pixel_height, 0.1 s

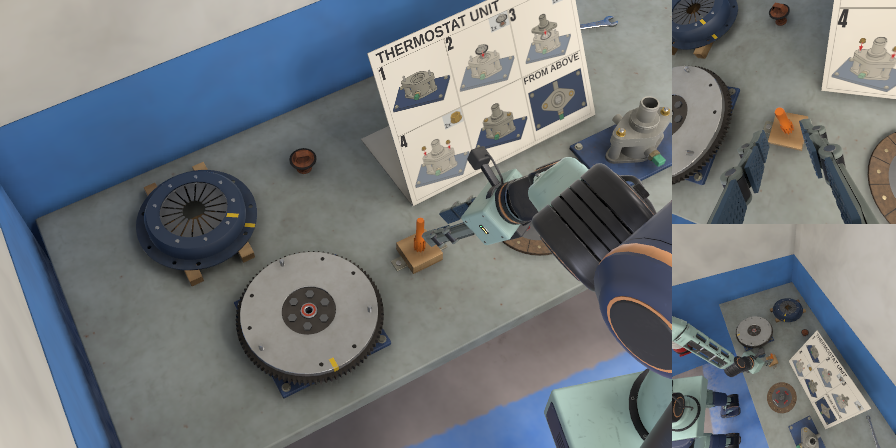R 106 1128 772, -49 80 35, 59 0 81, 42. Base. Camera 1254, -5 82 57, 100 6 0

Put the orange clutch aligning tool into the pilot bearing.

R437225117500500500500
